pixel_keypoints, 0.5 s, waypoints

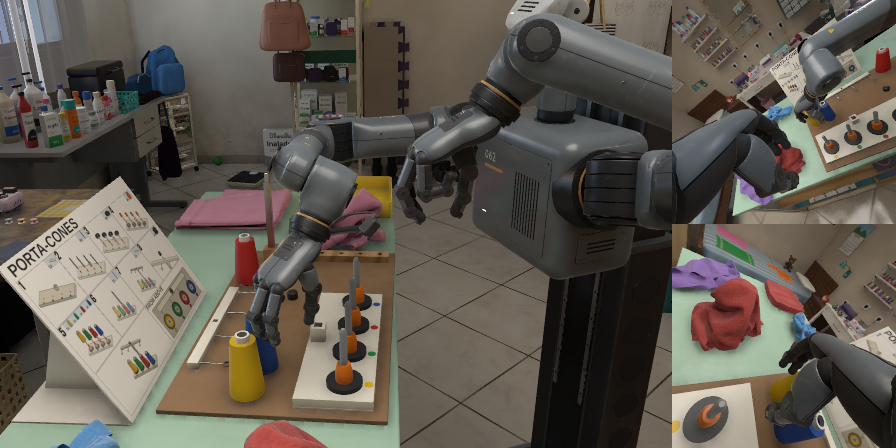R -70 154 930, 2 93 36, -73 26 -63, 56, tips 17 10 123, 27 83 125, 6 83 124, -13 40 66. L 132 -21 800, 3 93 37, 100 -6 7, 34, tips 17 -21 124, 26 -72 124, 6 -73 125, -13 -40 66. Camera 623, -3 -93 -37

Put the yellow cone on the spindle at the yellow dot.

R399532499428630496380652504t500500500i501500500m500500500r500500500 L602338500620473499579476500t500500500i500500500m500500500r500500500
